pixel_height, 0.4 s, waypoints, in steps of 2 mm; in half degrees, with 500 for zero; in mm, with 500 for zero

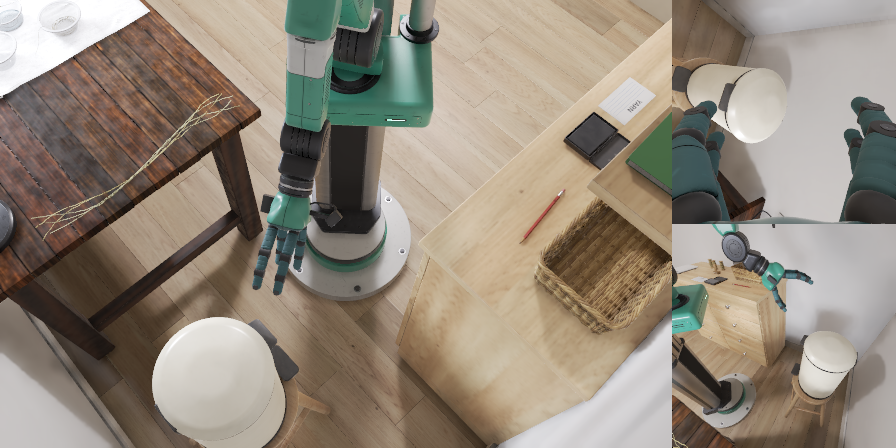R -104 1042 413, -21 64 -74, -17 -77 -62, 126, tips 18 -74 147, 18 74 146, -18 74 146, -18 -75 146. Camera 2080, 0 90 44, 100 0 0

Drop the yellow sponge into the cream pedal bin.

done
